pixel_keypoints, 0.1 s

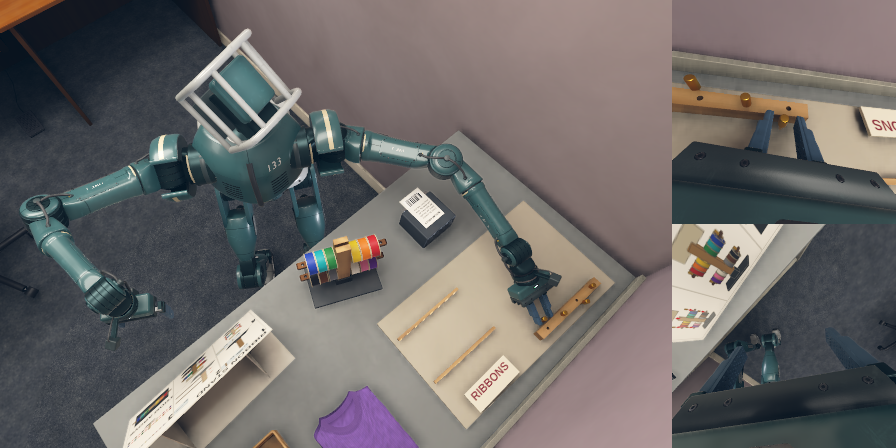R -474 235 1120, 1 41 91, -98 17 -6, 110. L 564 252 1224, 45 86 25, -84 50 -21, 29. Base. Camera 1274, -1 -41 -91

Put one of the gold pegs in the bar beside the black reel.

R289621500 L689582500701640502708632498
